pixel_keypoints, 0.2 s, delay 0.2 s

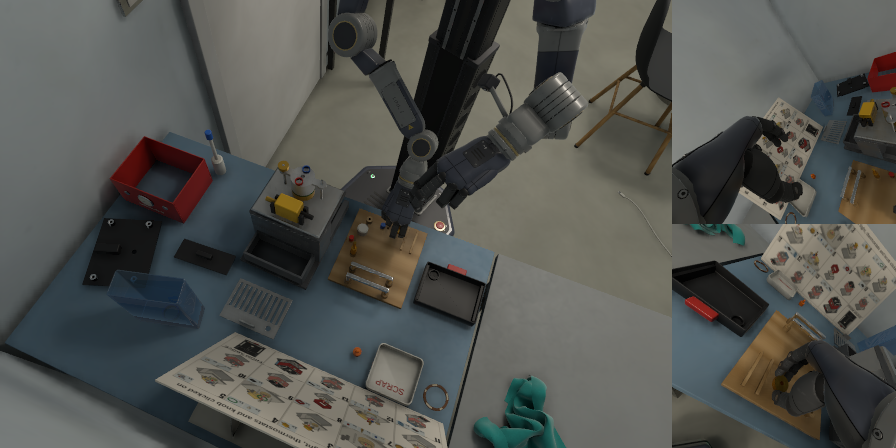R 169 10 1170, -4 48 88, -38 80 -46, 18, tips 15 30 125, 24 63 126, 6 64 125, -10 41 58, -21 40 53. L 174 -48 780, -26 57 78, 84 -26 47, 64, tips 15 -7 125, 24 -86 126, 7 -86 126, -10 -41 66, -21 -39 59. Base. Camera 1068, 4 -48 -88

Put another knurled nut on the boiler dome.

R570437425563471429559483435t502517495i498490497m500494498r499501499l500501499 L630387500t500500500i500500500m500499500r500500499l500500500 B500500500
